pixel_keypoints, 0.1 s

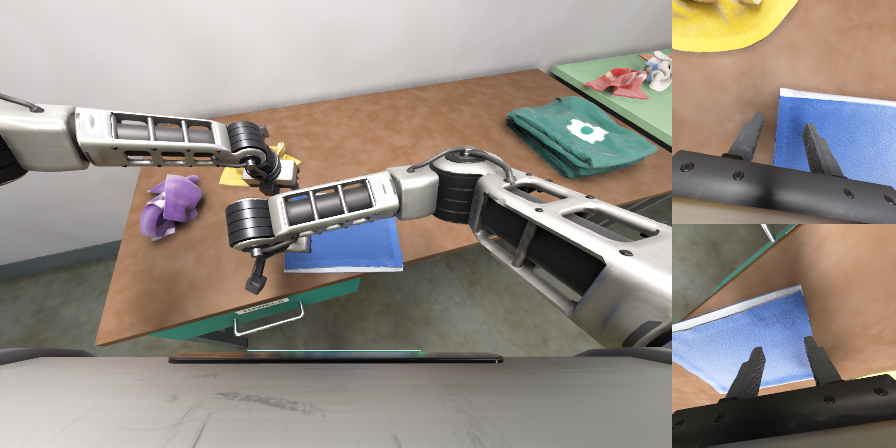R -93 46 505, 10 22 97, -99 -4 11, 49. L -131 -88 587, 11 22 97, 99 4 -12, 49. Base. Head 0 58. Camera 1338, 0 -53 -85

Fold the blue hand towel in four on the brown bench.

R424517514462528511432530510 L434418516465447515440449512 E500500
